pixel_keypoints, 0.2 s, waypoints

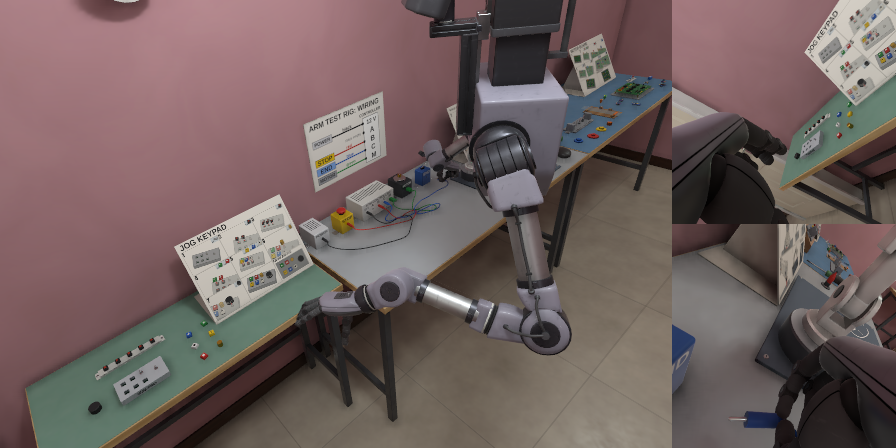R 502 -198 1942, 9 80 59, 83 -39 40, 0, tips 14 37 109, 21 51 110, 5 43 69, -12 41 61, -27 38 56. L -28 257 1041, -36 86 37, 88 45 -18, 96, tips 15 12 123, 26 -105 124, 5 -106 125, -16 -106 122, -40 -102 103. Base. Camera 1067, -12 -81 -58

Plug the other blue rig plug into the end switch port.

R602400510598436510604434509t502505498i500494496m500500500r500500500l500501499 L504596500508672500467637500 B500500500
